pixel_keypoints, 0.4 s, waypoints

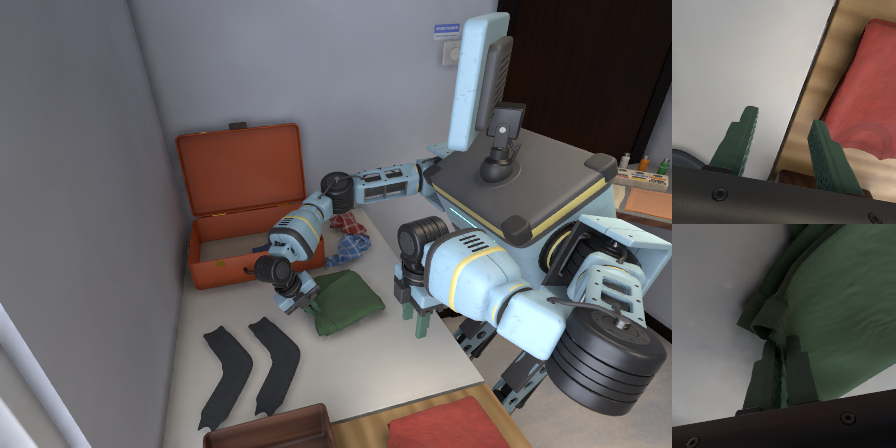R -59 243 1070, 47 63 62, 76 -64 7, 7. L 162 205 785, 3 86 51, 33 47 -82, 44. Base. Camera 773, -3 -86 -50

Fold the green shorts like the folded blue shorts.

R454593497471635496482620498 L581577500 B500500500
